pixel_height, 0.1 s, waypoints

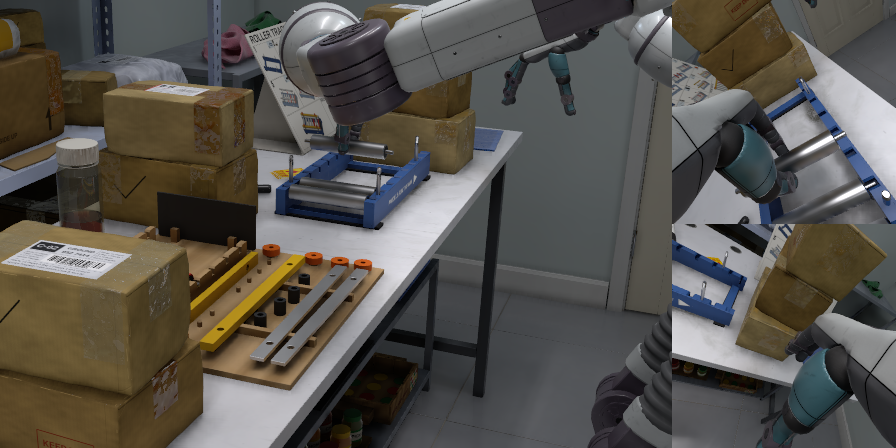R 447 450 2032, 0 100 0, -80 0 60, 119, tips 21 -14 152, 30 130 154, 6 130 155. L 38 490 1814, 0 100 0, -35 0 -94, 12, tips 21 -34 153, 23 -79 155, 9 -55 79. Base. Camera 617, 1 34 94, 100 -3 0

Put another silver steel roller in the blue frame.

R538101168500500500500t500500500i500500500m500500500 L347156096500500500488t501485496i502515495m500500500 B501500500
